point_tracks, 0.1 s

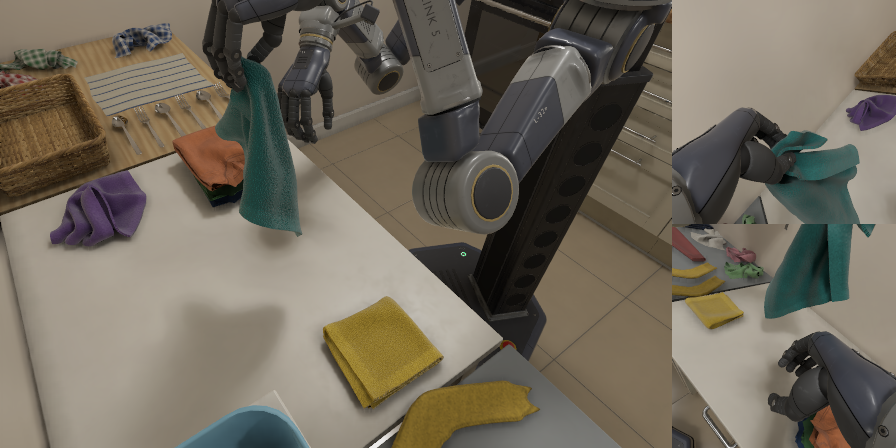R -31 -173 793, 18 81 56, -54 55 -64, 40, tips 15 19 124, 21 74 126, 4 74 125, -13 75 122, -28 76 109. L -115 -181 518, -30 72 63, 93 6 37, 1, tips 19 -42 122, 21 -59 127, 5 -56 126, -12 -50 122, -27 -50 109. Base. Camera 1415, 0 -70 -71
0: (303.9, 61.0, 0.726)
1: (327.1, 121.5, 0.812)
2: (308.7, 135.1, 0.774)
3: (0.015, 0.019, 0.124)
4: (0.021, 0.074, 0.126)
5: (0.004, 0.074, 0.125)
6: (-0.013, 0.075, 0.122)
7: (-0.028, 0.076, 0.109)
10: (257.2, -39.4, 0.442)
11: (247.2, 72.8, 0.521)
12: (229.5, 69.5, 0.514)
13: (0.019, -0.042, 0.122)
14: (0.021, -0.059, 0.127)
15: (0.005, -0.056, 0.126)
16: (-0.012, -0.050, 0.122)
17: (-0.027, -0.050, 0.109)
base: (0.000, 0.000, 0.000)

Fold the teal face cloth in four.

0: (298.4, 67.2, 0.726)
1: (329.7, 127.4, 0.801)
2: (310.2, 141.2, 0.764)
7: (-0.028, 0.077, 0.109)
10: (265.7, -45.1, 0.434)
11: (254.1, 69.7, 0.513)
12: (236.9, 66.4, 0.506)
13: (0.021, -0.079, 0.099)
14: (0.019, -0.030, 0.113)
15: (0.005, -0.042, 0.119)
16: (-0.012, -0.048, 0.121)
